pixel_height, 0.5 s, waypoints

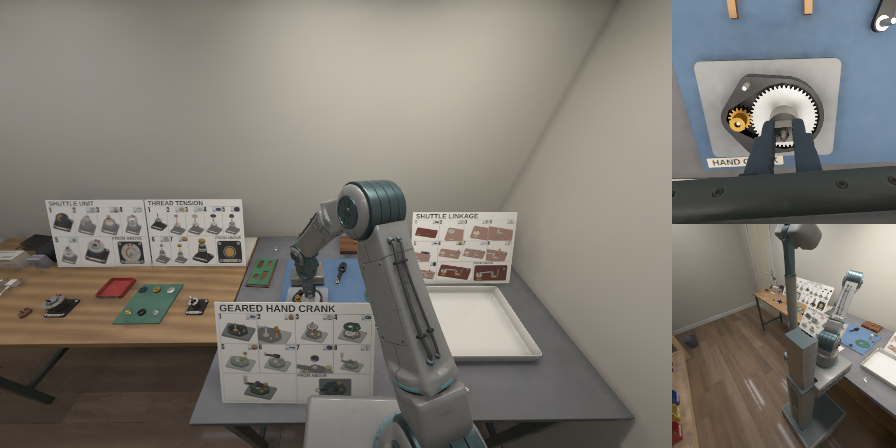R -96 715 486, 0 100 1, 100 0 6, 16. Base. Camera 788, 0 62 78, 100 0 0

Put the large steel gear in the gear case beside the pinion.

R309293074500500500516 B500500500
